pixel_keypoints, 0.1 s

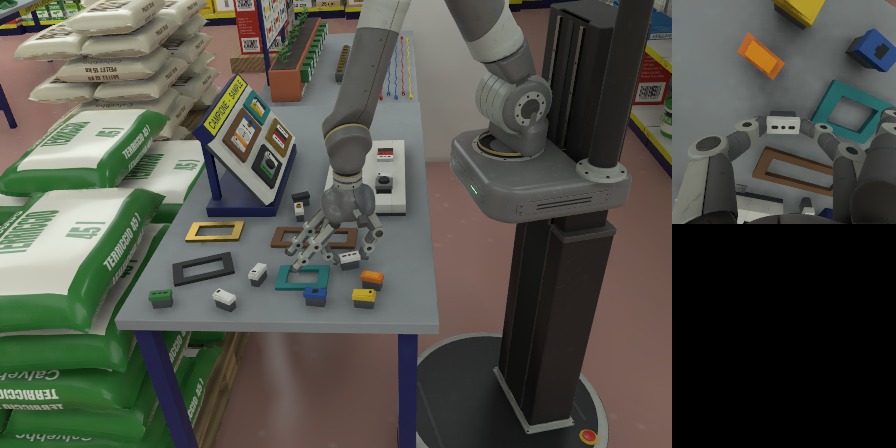R 28 64 1242, 3 84 54, -97 15 -19, 40, tips 0 -34 176, 30 123 159, 0 29 178, -30 123 159. Base. Camera 773, -7 -83 -55

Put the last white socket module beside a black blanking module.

R511467496521535495502539497t500516495i500492506m500476492r500492506 B500500500
